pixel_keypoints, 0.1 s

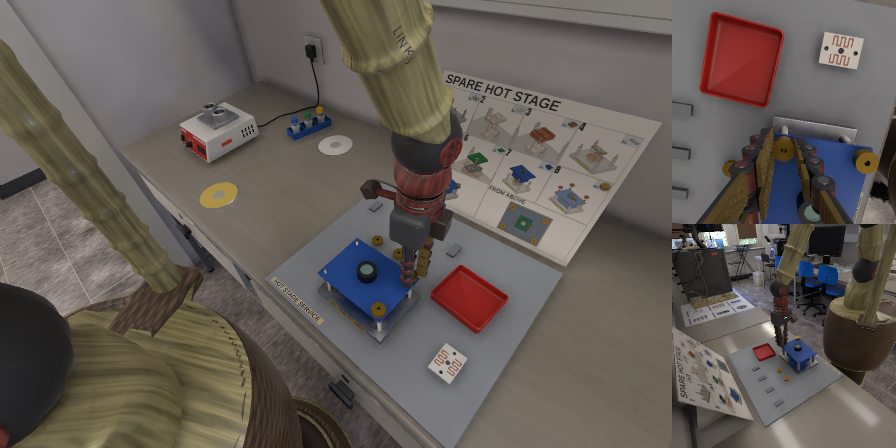R 136 86 594, 11 68 73, -54 65 -53, 22. Base. Camera 615, -10 -68 -73

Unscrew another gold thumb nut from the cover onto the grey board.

R579503499573558500574583498 B500500500
